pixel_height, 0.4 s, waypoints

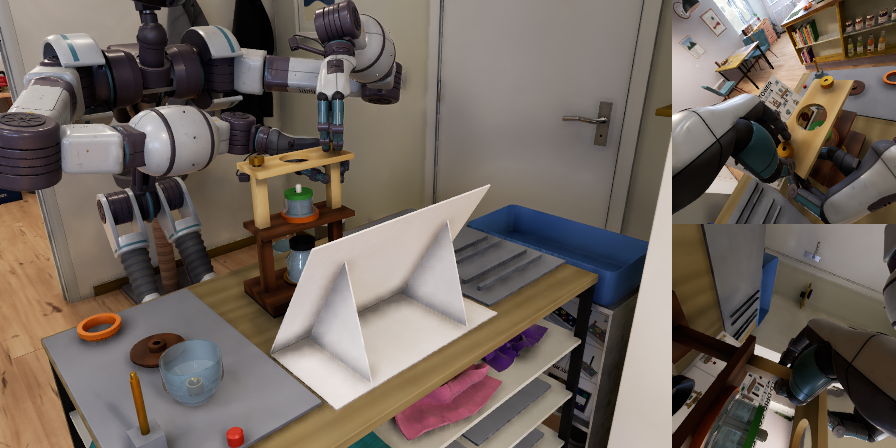R -21 340 1113, 56 25 -79, 82 0 58, 17, tips 21 38 152, 30 75 154, 5 76 154. L -17 259 1110, 0 100 2, -1 -2 100, 33, tips 22 -32 153, 34 -86 154, 9 -84 154. Base. Camera 588, -1 38 93, 100 3 0

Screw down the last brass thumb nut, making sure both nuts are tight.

R330175246500501500485t506533487i499477491m501487494 L330138328499411499490t499497500i499507500m500505500 B500500500
